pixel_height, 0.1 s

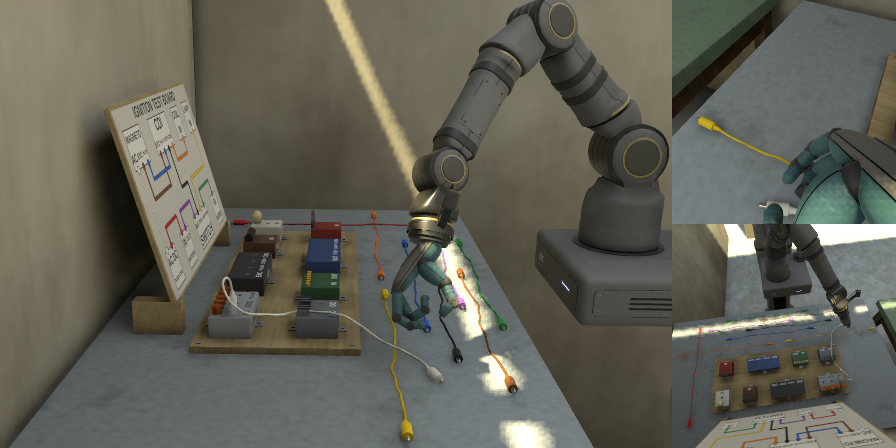R 137 390 954, 44 74 -52, -87 48 -5, 12, tips 14 22 91, 14 57 91, 6 37 62. Base. Camera 470, 0 26 97, 100 -1 0

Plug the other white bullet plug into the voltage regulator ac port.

R434325078501520480501t500500500i500500500m500500500 B500500500
